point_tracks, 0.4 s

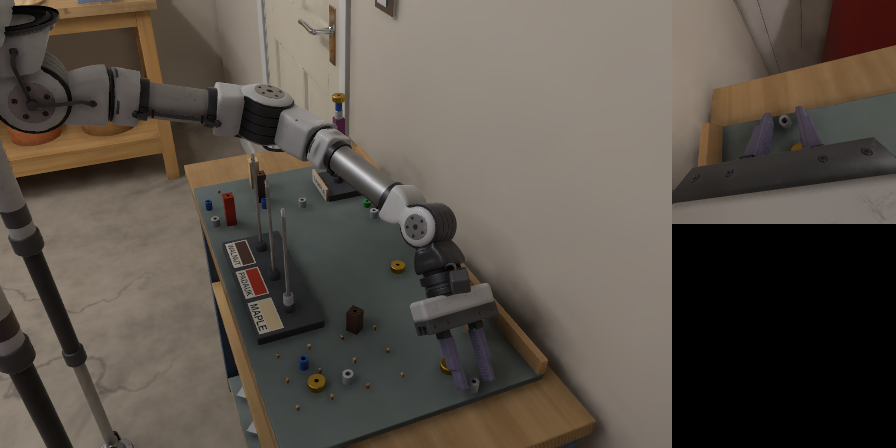R 194 215 811, 26 95 -15, -93 21 -29, 32. Base. Camera 685, 0 -81 -58
0: (447.8, 292.6, 0.829)
1: (488.5, 370.1, 0.819)
2: (456.6, 380.7, 0.804)
base: (0.000, 0.000, 0.000)

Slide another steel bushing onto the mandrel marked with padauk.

0: (447.3, 296.5, 0.834)
1: (487.9, 373.5, 0.824)
2: (456.1, 384.2, 0.808)
